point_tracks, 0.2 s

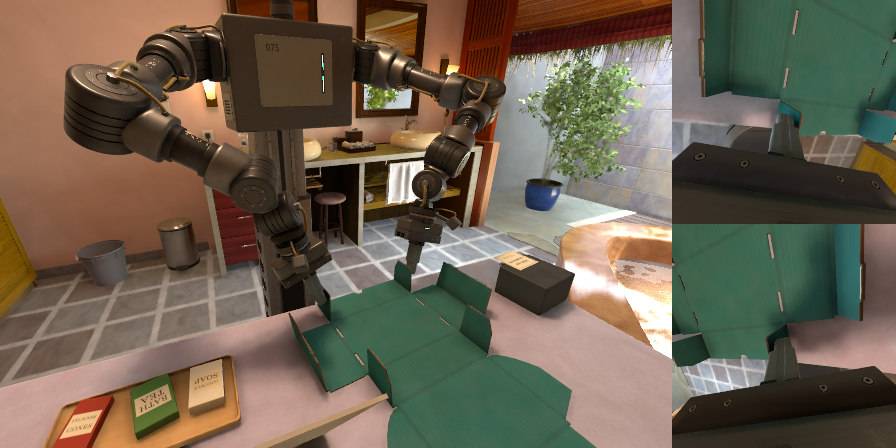R -35 159 645, 37 86 36, -81 49 -32, 0. L 187 111 750, -19 98 10, -87 -13 -48, 0. Base. Camera 455, -1 -92 -39
0: (295.8, 250.9, 0.602)
1: (322.8, 294.0, 0.649)
2: (315.1, 299.3, 0.642)
10: (420.3, 220.4, 0.738)
11: (406.7, 267.1, 0.745)
12: (412.7, 267.5, 0.755)
base: (0.000, 0.000, 0.000)

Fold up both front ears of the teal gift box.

0: (305.2, 254.4, 0.616)
1: (332.2, 295.5, 0.663)
2: (324.7, 300.9, 0.657)
10: (413.3, 226.9, 0.735)
11: (399.0, 273.6, 0.741)
12: (405.1, 274.1, 0.750)
